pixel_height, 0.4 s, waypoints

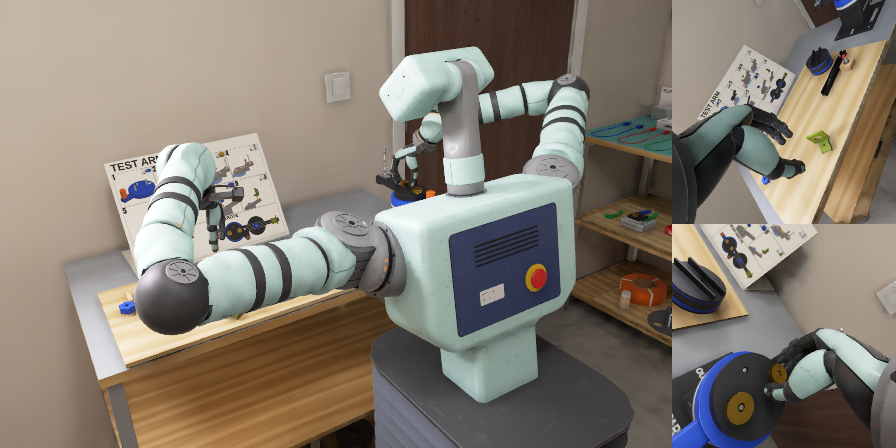R 153 532 1440, 0 100 1, -73 -1 68, 30, tips 13 18 105, 18 60 106, 3 60 105. L -248 462 985, 0 100 0, 8 0 -100, 32, tips 12 -17 105, 20 -62 106, 6 -62 105. Base. Camera 692, -2 41 91, 100 5 0

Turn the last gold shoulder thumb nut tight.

R404181159499501500497t500503500i500497500m500498500 L215239229500501500501t500501500m500500500 B500499500
